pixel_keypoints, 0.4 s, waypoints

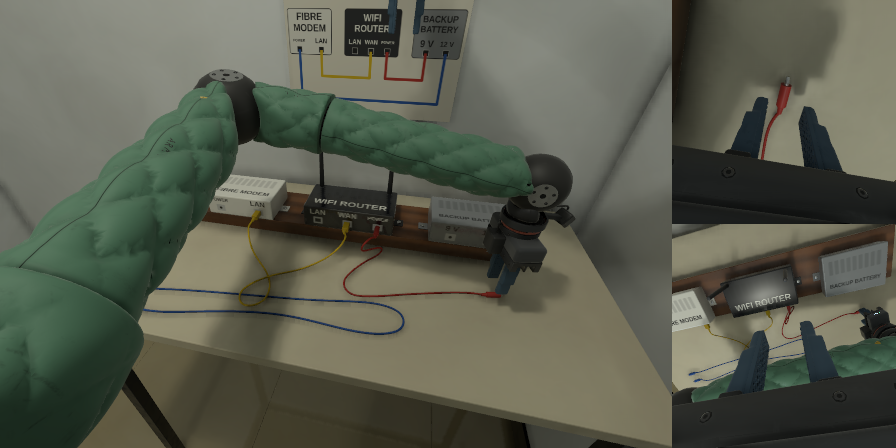R 123 -355 587, 0 81 59, 98 13 -18, 32. L 308 106 621, 0 81 58, -2 58 -81, 32. Camera 500, 0 -81 -59

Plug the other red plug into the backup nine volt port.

R576106502 L674530536660615534650586532
